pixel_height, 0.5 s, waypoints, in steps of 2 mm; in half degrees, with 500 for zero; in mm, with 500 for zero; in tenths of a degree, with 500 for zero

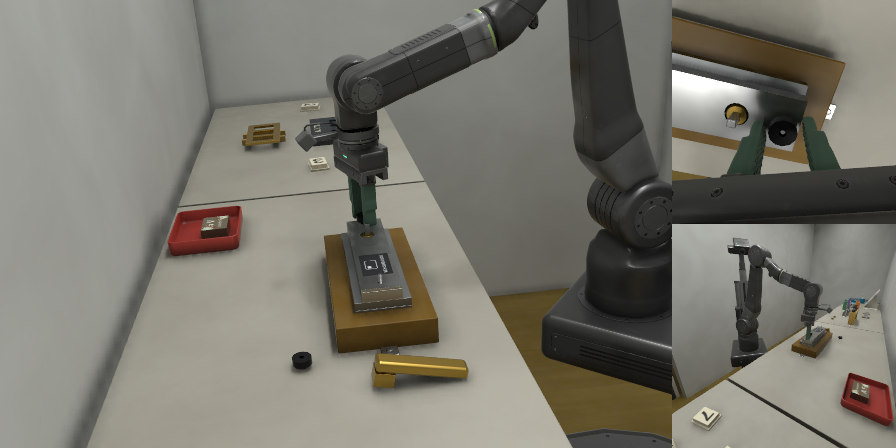R 8 452 1112, 0 100 0, -39 1 92, 35. Base. Camera 1394, -3 39 92, 100 9 0

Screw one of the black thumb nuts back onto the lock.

R363214471500444500500 B500500500
